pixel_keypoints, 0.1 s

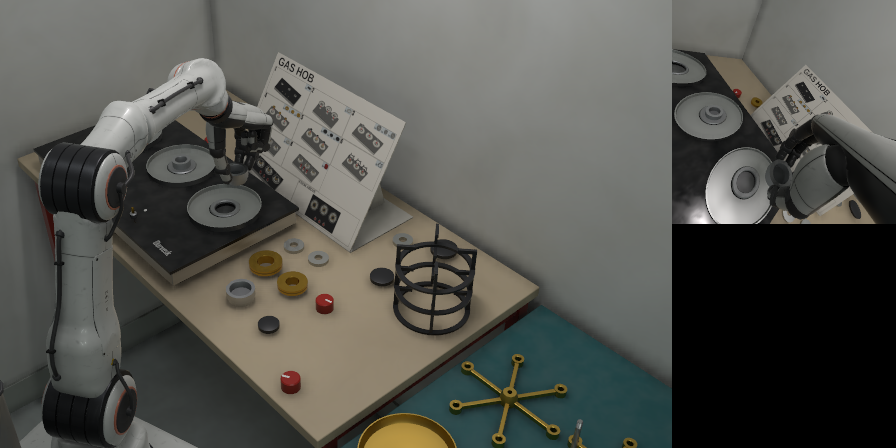R -210 -118 1822, 0 81 59, 45 -53 72, 42, tips 22 35 177, 33 99 178, 9 99 178, -14 61 80, -31 60 73. Base. Camera 1187, 0 -79 -61

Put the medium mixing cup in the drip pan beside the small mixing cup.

R385357514384439517395422511t500508498i500497500m500496499r500500500l501500500 B500500500
